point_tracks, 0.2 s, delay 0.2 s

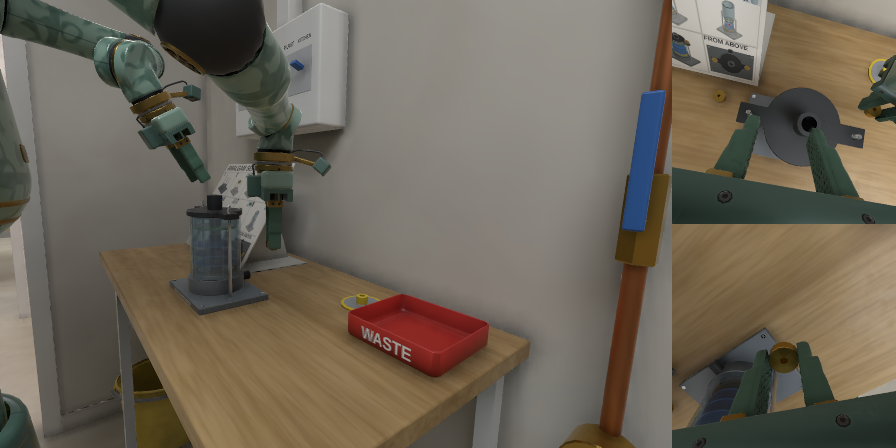R -111 29 609, -4 99 14, 31 14 -94, 26. L -267 -94 662, 38 81 45, 64 13 -76, 46. Base. Camera 240, 3 -99 -14
0: (273.1, 170.8, 0.593)
1: (270.6, 236.8, 0.631)
2: (274.2, 241.7, 0.588)
10: (158.8, 115.0, 0.608)
11: (202.7, 174.4, 0.637)
12: (191.3, 173.8, 0.687)
base: (0.000, 0.000, 0.000)

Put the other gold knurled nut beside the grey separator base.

0: (282.8, 213.2, 0.600)
1: (285.4, 278.0, 0.627)
2: (279.0, 280.9, 0.609)
10: (176.8, 132.4, 0.605)
11: (220.1, 191.3, 0.633)
12: (207.4, 189.6, 0.684)
